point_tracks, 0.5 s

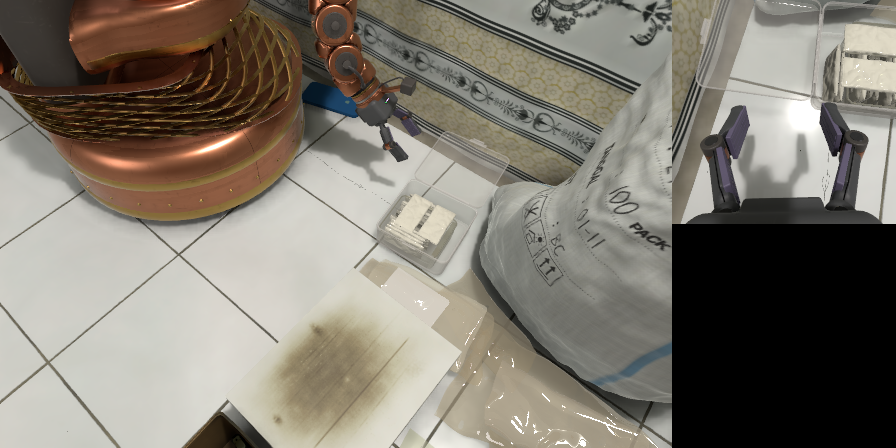R 155 -172 1001, 63 65 42, -43 75 -51, 71. Camera 847, 0 -56 -83
0: (373.7, 100.1, 0.950)
1: (414.4, 129.0, 1.024)
2: (399.7, 157.0, 0.978)

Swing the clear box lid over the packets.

0: (379.3, 105.3, 1.008)
1: (414.1, 139.2, 1.067)
2: (410.5, 147.7, 1.052)
